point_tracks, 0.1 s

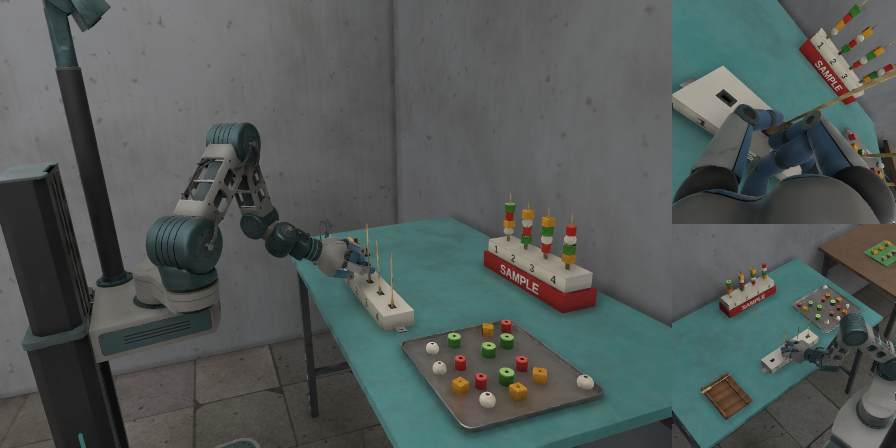R 88 121 1261, 86 31 40, 32 29 -90, 7, tips 0 -14 158, -13 0 133, 0 12 157, 23 0 98. Base. Camera 574, -6 -95 -29
0: (329.0, 254.4, 1.213)
1: (364.7, 264.8, 1.274)
2: (368.4, 268.5, 1.249)
3: (0.000, -0.014, 0.158)
4: (-0.013, 0.000, 0.133)
5: (0.000, 0.012, 0.157)
6: (0.023, 0.000, 0.098)
base: (0.000, 0.000, 0.000)

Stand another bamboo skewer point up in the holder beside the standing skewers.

0: (329.3, 259.2, 1.217)
1: (365.4, 269.9, 1.274)
2: (368.1, 272.6, 1.256)
3: (0.000, -0.008, 0.155)
4: (-0.015, 0.000, 0.132)
5: (0.000, 0.003, 0.153)
